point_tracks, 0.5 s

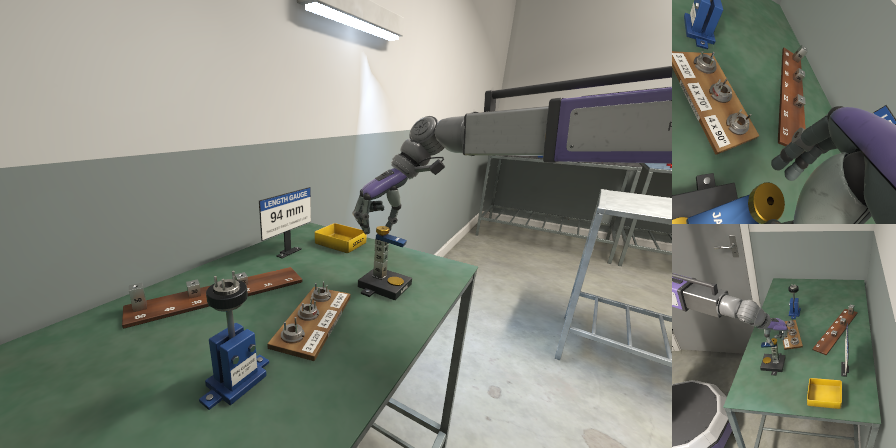R 93 7 751, -1 94 33, -99 4 -15, 39, tips 7 18 122, 24 72 123, 6 72 123, -9 31 78, -18 32 70. Base. Camera 400, 1 -94 -33
0: (378.6, 174.0, 0.711)
1: (388.1, 225.4, 0.756)
2: (363.0, 226.5, 0.747)
3: (0.007, 0.018, 0.122)
4: (0.024, 0.072, 0.123)
5: (0.006, 0.072, 0.123)
6: (-0.009, 0.031, 0.078)
7: (-0.018, 0.032, 0.070)
base: (0.000, 0.000, 0.000)

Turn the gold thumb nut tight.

0: (394.1, 175.3, 0.695)
1: (401.6, 227.9, 0.739)
2: (378.6, 228.9, 0.731)
3: (0.016, 0.023, 0.122)
6: (-0.009, 0.031, 0.077)
7: (-0.017, 0.032, 0.070)
base: (0.000, 0.000, 0.001)
